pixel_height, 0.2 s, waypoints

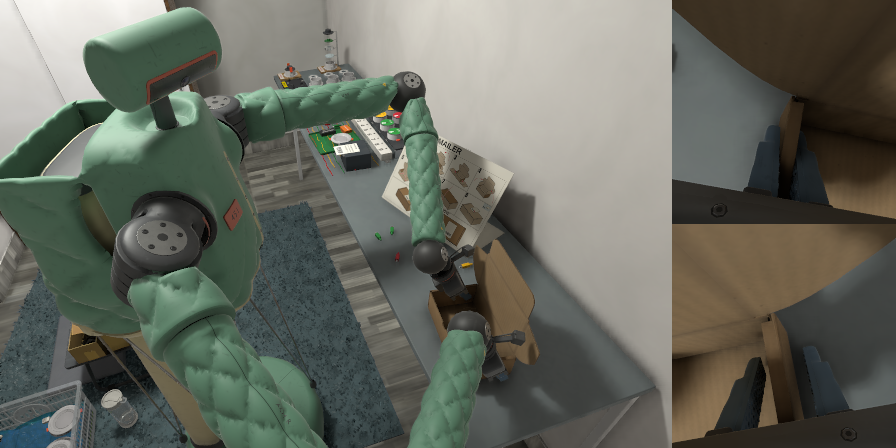R 347 958 547, 49 87 7, 15 0 -99, 35. L 317 945 773, 57 82 8, 14 1 -99, 9. Base. Camera 989, -4 65 76, 100 5 0

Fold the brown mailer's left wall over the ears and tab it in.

R497367029501500498521 L463296027500500500498 B500500500
